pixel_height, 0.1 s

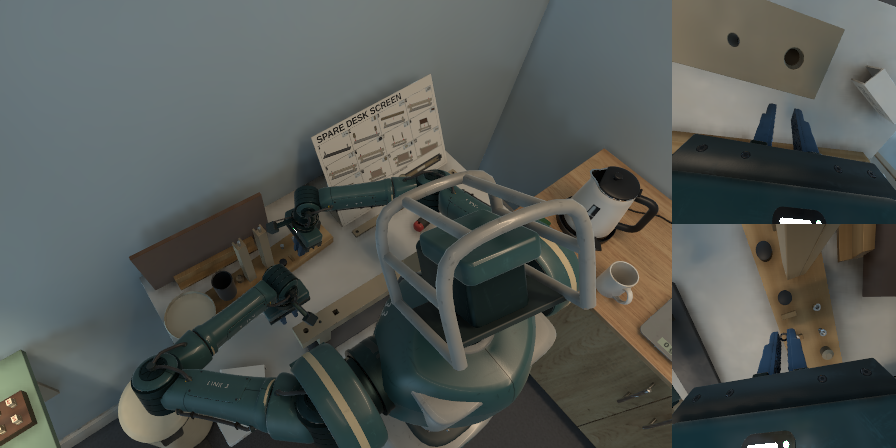R -99 1142 600, -15 98 -10, -57 0 82, 10. L -119 1136 408, 0 100 0, -81 0 -58, 23. Base. Camera 1220, 0 86 51, 100 0 0

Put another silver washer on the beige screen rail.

R317243092499504500490 L305305086 B500500500
